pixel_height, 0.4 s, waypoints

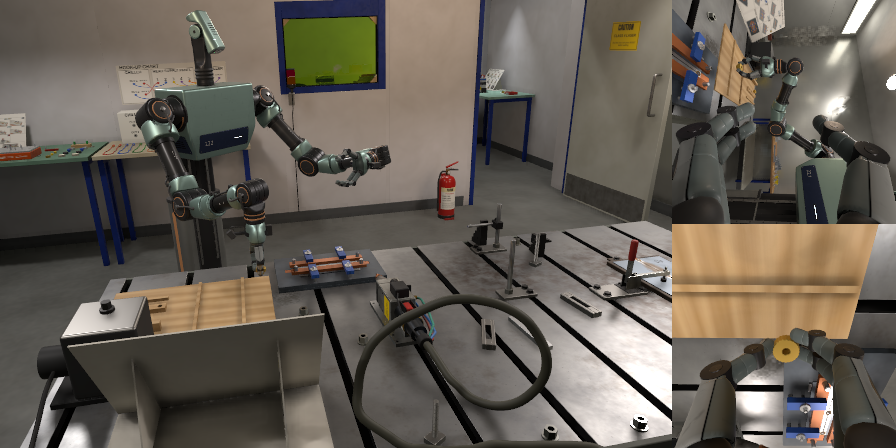R -249 616 1336, 0 100 0, -25 0 97, 19, tips 0 -18 145, 12 15 146, -12 21 146. L 0 413 1676, -66 4 -75, -8 -100 2, 64, tips 0 41 146, 12 -40 147, -12 -40 147. Base. Camera 707, -1 34 94, 100 4 0

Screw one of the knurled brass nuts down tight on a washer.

R295259092500461500485t500519492i500487495m500483494 L339170295500500500499t500499500i500500500m500500500 B500500500
